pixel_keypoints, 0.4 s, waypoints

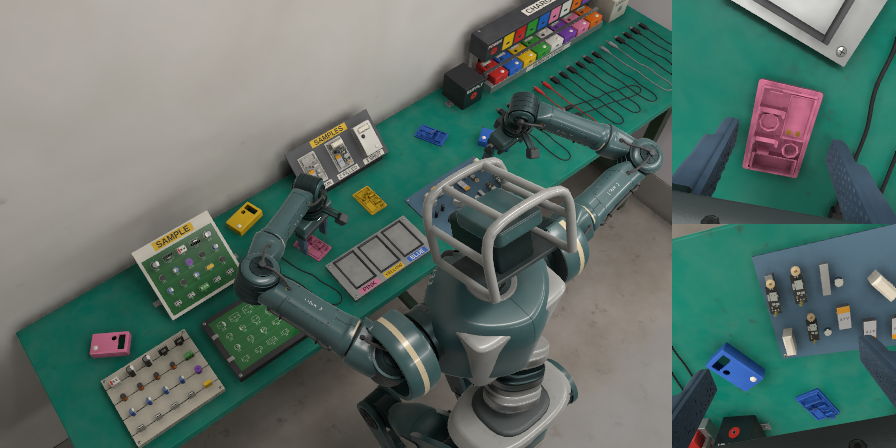R 428 -189 1740, 1 36 93, -79 57 -22, 110. L -57 40 1742, 3 59 81, -61 65 -45, 68. Base. Camera 1474, -3 -59 -81

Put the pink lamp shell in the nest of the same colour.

R676355500683369500646410500 L473485514 B500500500
